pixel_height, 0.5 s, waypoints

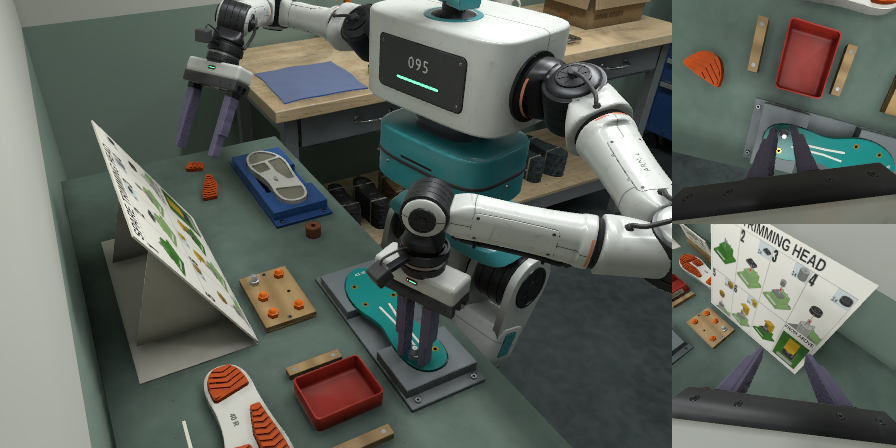R -277 509 1046, -30 82 -49, -85 0 52, 76. L 112 659 640, 0 100 0, -77 0 64, 25. Base. Camera 702, -1 55 83, 100 1 0

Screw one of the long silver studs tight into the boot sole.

R197145193 L414350043499372499475 B500500500
